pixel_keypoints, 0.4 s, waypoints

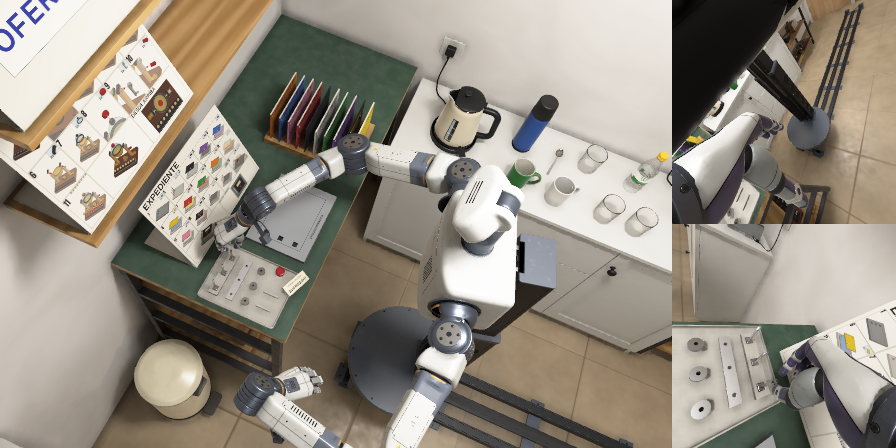R -322 71 1737, -9 45 89, -92 30 -24, 7, tips 15 31 125, 15 62 125, 6 44 75, -10 40 66, -21 39 60. L -99 442 1445, -10 45 89, -90 33 -27, 96, tips 15 12 123, 21 -106 124, 4 -106 125, -13 -107 122, -28 -104 102. Camera 1703, 10 -45 -89

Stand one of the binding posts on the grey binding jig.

R393522534400544532391547532t500500500i500500500m500500500r499500500l500499500 L462743500
